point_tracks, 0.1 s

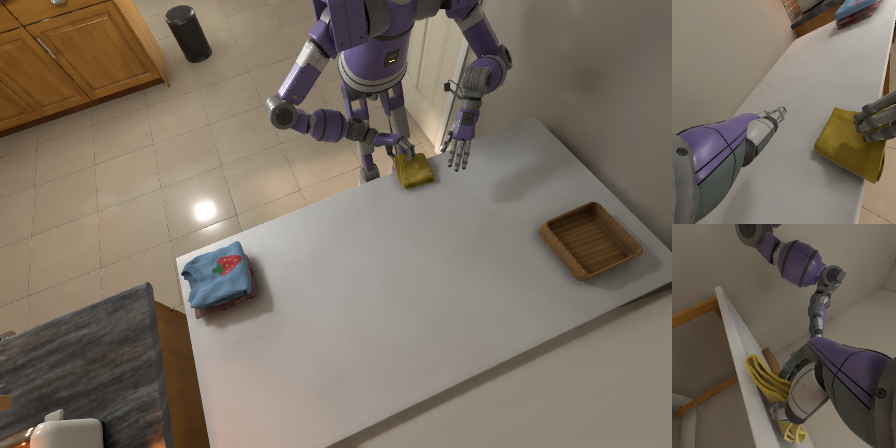R 259 -242 1236, 56 79 26, 71 -29 -64, 36, tips 15 23 124, 21 73 125, 4 76 125, -12 73 122. L 408 -263 1132, 11 46 88, 24 -87 42, 29, tips 55 -104 74, 27 -144 97, 4 -153 102, -17 -145 97. Base. Camera 1833, -9 -47 -88
0: (387.5, 130.9, 1.205)
1: (397.8, 161.6, 1.254)
2: (410.5, 155.3, 1.217)
3: (0.015, 0.023, 0.124)
4: (0.021, 0.073, 0.125)
5: (0.004, 0.076, 0.125)
6: (-0.012, 0.073, 0.122)
10: (462.0, 120.8, 1.026)
11: (454.5, 140.8, 1.142)
12: (453.2, 152.0, 1.121)
13: (0.055, -0.104, 0.074)
14: (0.027, -0.144, 0.097)
15: (0.004, -0.153, 0.102)
16: (-0.017, -0.145, 0.097)
base: (0.000, 0.000, 0.000)

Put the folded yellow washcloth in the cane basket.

0: (388.6, 129.8, 1.201)
1: (398.1, 160.9, 1.250)
2: (410.2, 155.4, 1.219)
3: (0.015, 0.024, 0.124)
4: (0.021, 0.070, 0.125)
5: (0.004, 0.071, 0.125)
6: (-0.012, 0.070, 0.122)
10: (462.0, 120.8, 1.025)
11: (454.5, 140.8, 1.142)
12: (453.2, 151.9, 1.121)
14: (0.027, -0.143, 0.097)
15: (0.004, -0.152, 0.103)
16: (-0.018, -0.144, 0.098)
